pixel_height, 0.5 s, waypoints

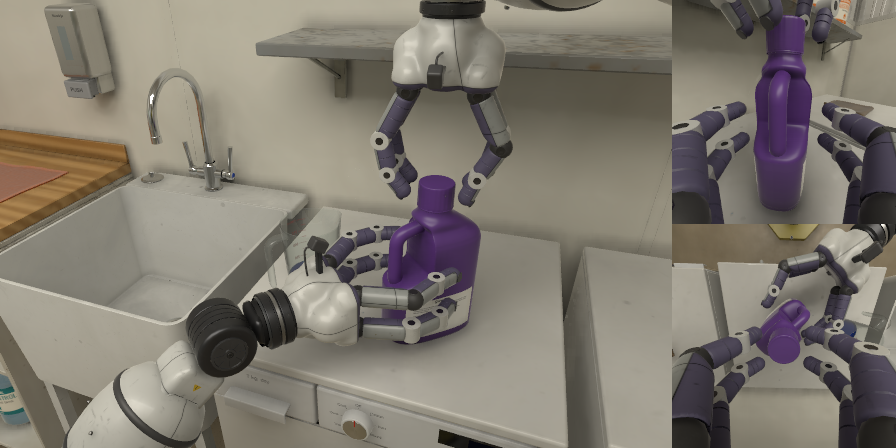R 150 308 686, 0 100 0, -95 0 32, 70, tips 29 -48 235, 29 48 235, -29 48 235, -29 -48 235. L 124 464 670, 88 0 47, 47 0 -88, 126, tips 30 76 235, 29 -76 235, -29 -76 235, -29 75 235. Camera 597, -1 49 87, 100 2 0

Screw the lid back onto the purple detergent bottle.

R440143347500500500499t500500500i500500501m500500500r500500500 L376277142500500500499t500500500i500500500m500500500r500500500
